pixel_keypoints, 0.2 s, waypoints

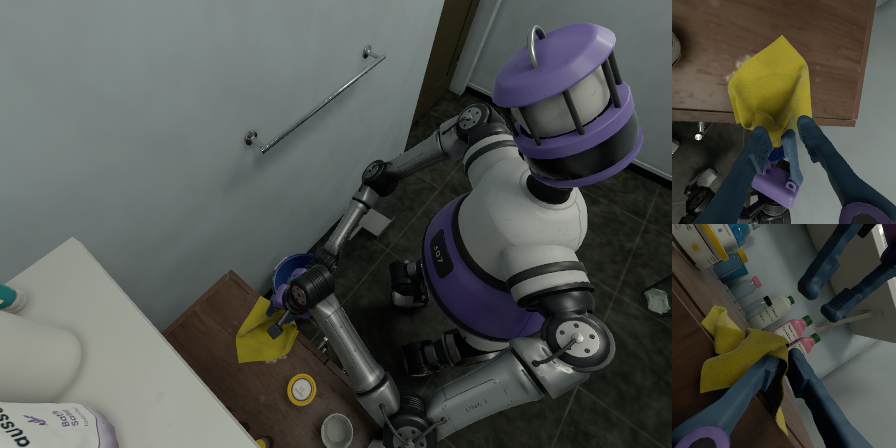R -150 232 884, -55 54 -63, -45 -83 -33, 1. L -140 224 799, -44 47 76, -86 -45 -23, 30. Camera 1722, 0 -50 -86

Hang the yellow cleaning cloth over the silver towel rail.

R470573490445619494443615495 L480621401452633419471657405
